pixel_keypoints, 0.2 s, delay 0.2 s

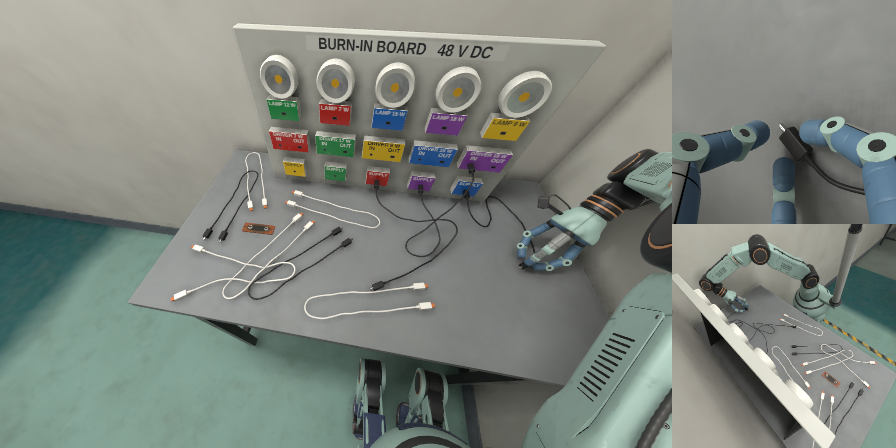R 480 88 551, -51 74 44, 66 1 75, 27, tips 0 -21 146, 19 11 146, -18 11 147. Base. Head 10 54. Camera 1323, 0 -59 -80

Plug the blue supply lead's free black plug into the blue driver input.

R737503518690556522690553511t500504500i497498500m503498500 B500500500
